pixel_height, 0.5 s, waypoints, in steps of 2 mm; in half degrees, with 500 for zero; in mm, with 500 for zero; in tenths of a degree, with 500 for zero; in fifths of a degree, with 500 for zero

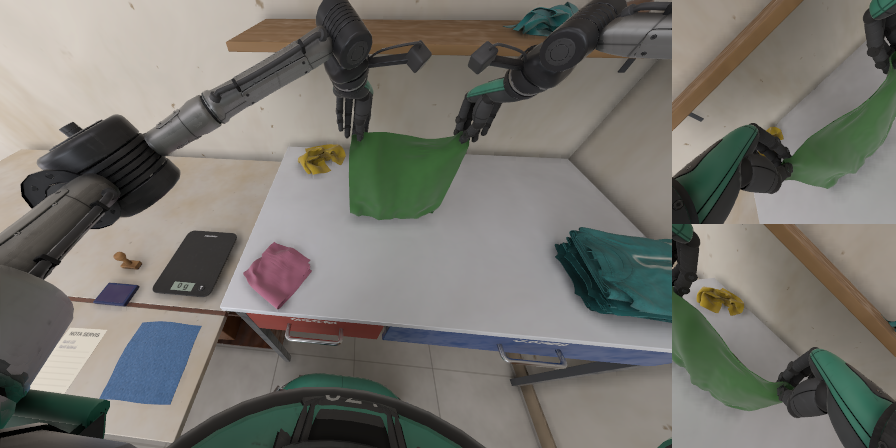R 278 255 459, 0 100 1, -5 -1 100, 0, tips 15 49 121, 22 56 126, 4 54 124, -12 51 122, -27 53 109. L 50 256 477, 1 100 0, -23 0 -97, 0, tips 17 -47 122, 23 -59 126, 4 -53 124, -13 -50 121, -28 -52 110. Base. Head 6 46. Camera 1354, -1 76 65, 100 1 0

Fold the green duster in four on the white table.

Rt504518490i498483493m500495497r500500500l500500500 L358135549t502479489i497520492m501506497r500499500l500499500 B500500500
